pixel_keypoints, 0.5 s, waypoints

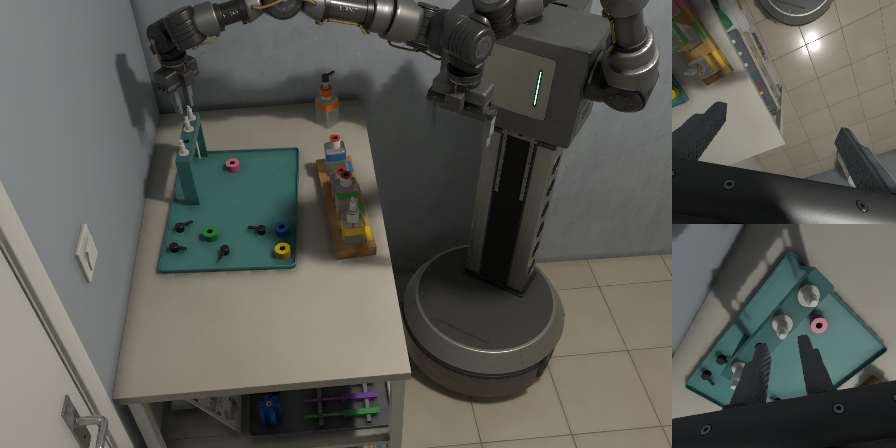R -397 -310 1818, 4 71 71, 57 -60 57, 29. L 248 -188 1419, 4 71 71, 84 36 -41, 110. Base. Camera 1289, -4 -71 -71

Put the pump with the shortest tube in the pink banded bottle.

R343294523346358523357343522 L627285500 B500500500
